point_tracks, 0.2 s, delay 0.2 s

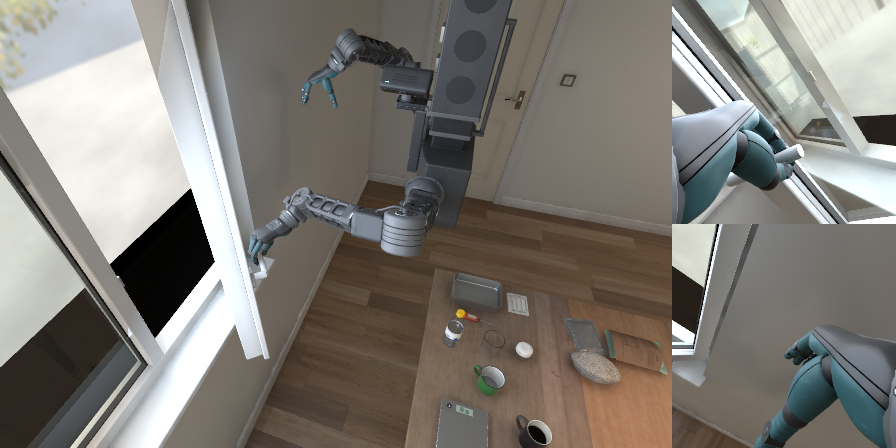R -57 -426 1292, 0 75 66, -95 -21 24, 96, tips 15 -12 123, 21 106 124, 4 106 125, -13 107 122. L -239 99 1120, -34 85 40, 71 -4 71, 0, tips 13 -42 122, 20 -51 124, 4 -52 123, -13 -64 121. Camera 1435, 0 -75 -67
0: (317.6, 66.9, 1.213)
1: (334.3, 104.2, 1.279)
2: (303.4, 99.9, 1.306)
3: (0.015, -0.012, 0.123)
4: (0.021, 0.106, 0.124)
5: (0.004, 0.106, 0.125)
6: (-0.013, 0.107, 0.122)
10: (267.3, 221.8, 1.072)
11: (259.5, 255.0, 1.127)
12: (253.9, 255.7, 1.113)
13: (0.013, -0.042, 0.122)
14: (0.020, -0.051, 0.124)
15: (0.004, -0.052, 0.123)
16: (-0.013, -0.064, 0.121)

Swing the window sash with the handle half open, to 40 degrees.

0: (317.5, 66.9, 1.212)
1: (334.2, 104.2, 1.278)
2: (303.3, 99.8, 1.306)
10: (266.3, 220.5, 1.069)
11: (258.7, 253.9, 1.124)
12: (252.8, 254.6, 1.109)
13: (0.013, -0.038, 0.123)
14: (0.021, -0.055, 0.124)
15: (0.004, -0.056, 0.124)
16: (-0.013, -0.068, 0.121)
